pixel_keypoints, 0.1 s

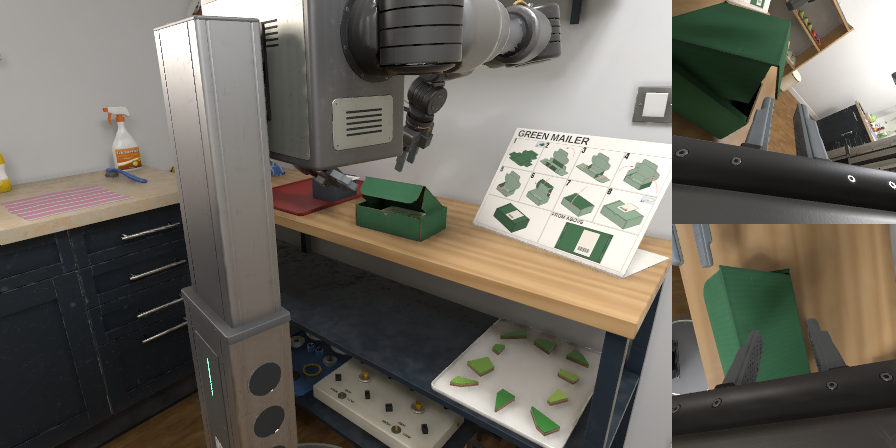R 192 -171 1215, -15 69 71, 64 -48 60, 49. L 42 -115 1253, 66 42 -62, -51 -36 -78, 23. Base. Camera 429, -3 -94 -33

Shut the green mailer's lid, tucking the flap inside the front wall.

R579352500 L489421509512432506518445504 B500500500
